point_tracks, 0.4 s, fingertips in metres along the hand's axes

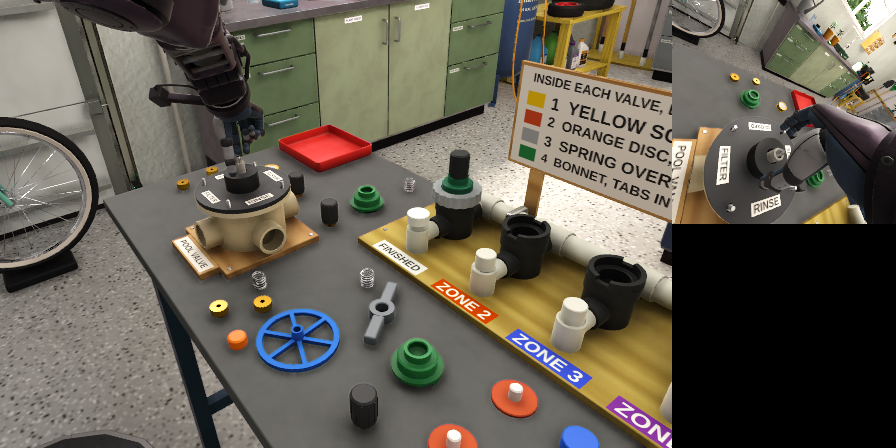R -155 -104 789, 4 84 53, 2 -54 84, 66, tips 12 0 104, 20 78 106, 5 79 105, -8 34 55, -18 33 50. Base. Camera 471, -5 -85 -53
0: (223.7, 80.7, 0.725)
1: (230.8, 169.0, 0.753)
2: (241.0, 145.7, 0.825)
3 thumb: (0.012, 0.000, 0.104)
4 index: (0.020, 0.078, 0.106)
5 middle: (0.005, 0.079, 0.105)
6 ring: (-0.008, 0.034, 0.055)
7 little: (-0.018, 0.033, 0.050)
base: (0.000, 0.000, 0.000)

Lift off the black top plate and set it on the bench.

0: (228.7, 99.1, 0.737)
1: (235.3, 184.5, 0.766)
2: (245.4, 162.4, 0.833)
3 thumb: (0.012, 0.005, 0.104)
4 index: (0.020, 0.074, 0.106)
5 middle: (0.005, 0.074, 0.105)
6 ring: (-0.008, 0.033, 0.055)
7 little: (-0.017, 0.033, 0.050)
